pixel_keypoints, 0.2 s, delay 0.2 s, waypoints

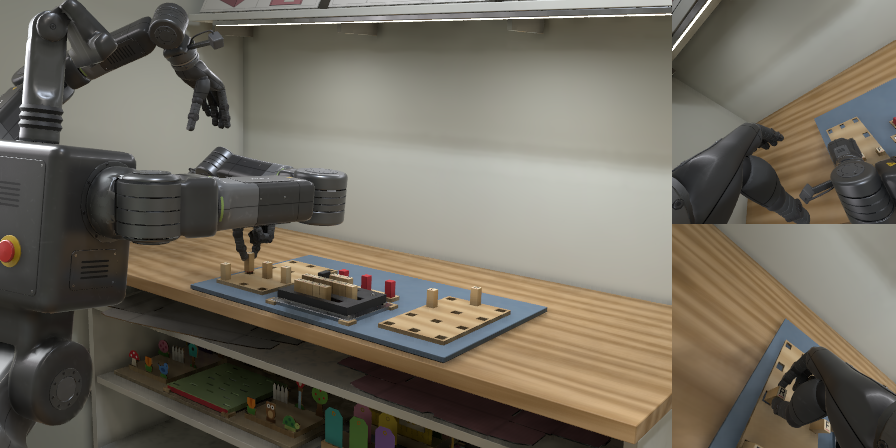R -188 64 1730, -3 98 19, 65 -13 75, 5, tips 15 31 124, 16 59 125, 6 44 74, -10 40 66, -21 39 59. L -269 -211 1668, -2 98 19, -47 16 -87, 96, tips 15 12 123, 21 -106 124, 4 -106 125, -13 -107 122, -28 -104 102. Base. Camera 466, 2 -98 -19

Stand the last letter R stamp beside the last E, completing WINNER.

R425434473422518474428517472t501512497i502491497m500500495r500500495l502500495 L372263500355352500389348500 B501500500
